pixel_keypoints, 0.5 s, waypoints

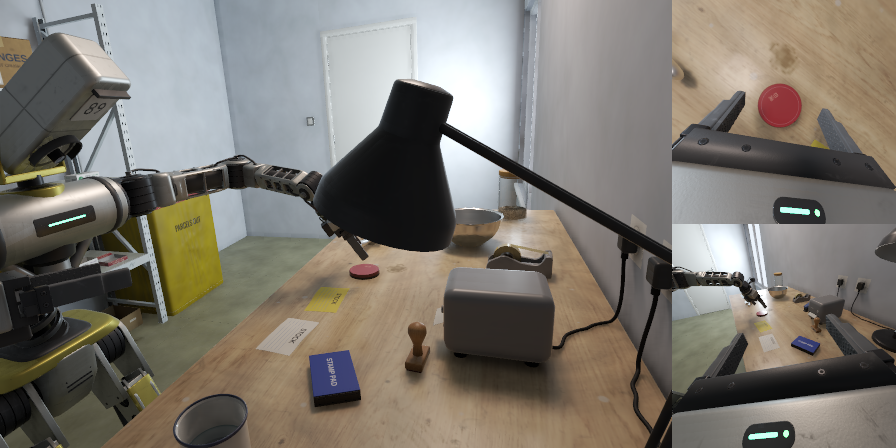R -274 61 476, 71 -17 69, 69 -3 -72, 110. L 63 64 1077, 59 76 27, 11 26 -96, 102. Camera 428, -8 -96 -26

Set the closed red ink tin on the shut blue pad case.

R138623500 L501512515531577511523550517
